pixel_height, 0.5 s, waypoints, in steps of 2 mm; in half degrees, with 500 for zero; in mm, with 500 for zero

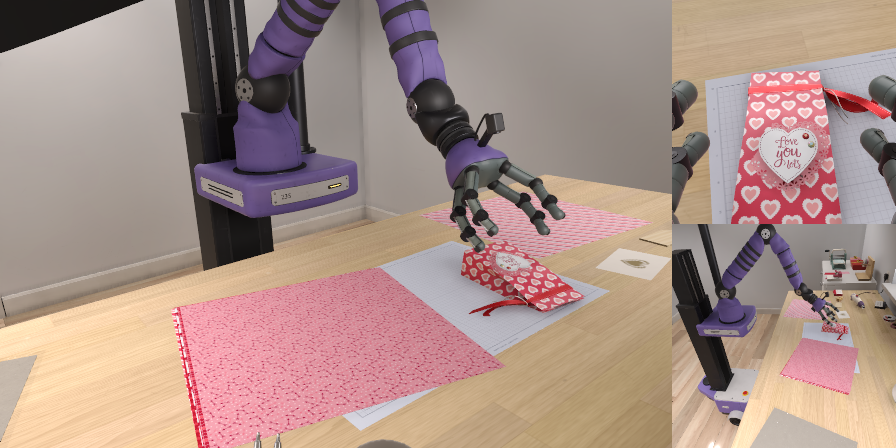R 236 230 674, 35 62 -71, -90 0 -44, 102, tips 18 -59 147, 18 58 147, -18 59 147, -18 -59 147. Camera 1076, -2 30 95, 100 5 0

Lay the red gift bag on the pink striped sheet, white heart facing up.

R522267395500501500501t500500500i500500500m500500500r500500500
